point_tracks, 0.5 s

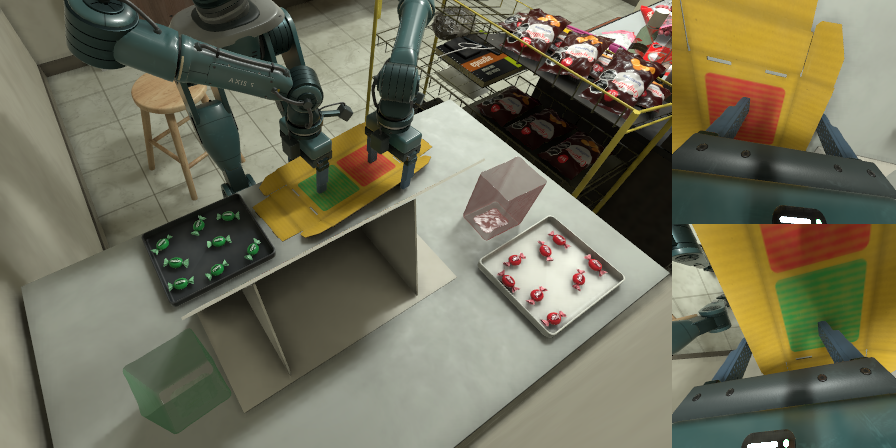R -62 -109 868, -3 58 82, 63 64 -44, 91. L 112 -117 874, 2 62 79, 63 60 -49, 91. Base. Camera 652, 1 -59 -81
0: (303.9, 128.3, 0.770)
1: (290.8, 156.7, 0.892)
2: (322.0, 187.4, 0.844)
10: (392.8, 123.1, 0.780)
11: (405.9, 182.9, 0.847)
12: (370.0, 154.9, 0.901)
base: (0.000, 0.000, 0.000)

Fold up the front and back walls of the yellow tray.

0: (311.3, 137.1, 0.762)
1: (292.4, 157.0, 0.883)
2: (322.1, 191.4, 0.851)
10: (384.5, 119.3, 0.794)
11: (403.0, 179.0, 0.849)
12: (368.9, 157.5, 0.911)
